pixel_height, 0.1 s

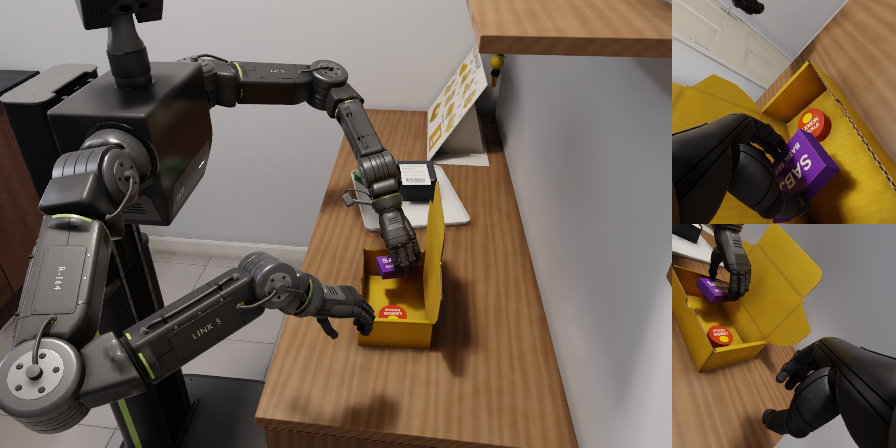R 4 639 635, 16 99 7, 91 -17 38, 30, tips 12 18 104, 17 60 105, 3 61 105, -10 61 102, -23 62 92. L 117 708 893, 21 98 4, -17 0 98, 47, tips 12 -9 104, 18 -68 105, 4 -68 106, -11 -67 102, -24 -63 91. Base. Camera 801, -1 56 83, 100 2 0

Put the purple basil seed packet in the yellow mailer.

R345326162500500500501t500500500i500500500m500500500r500499500l500500500 L395277050500500500485t501476496i499515498m499507499r500502500l500500500 B500500500
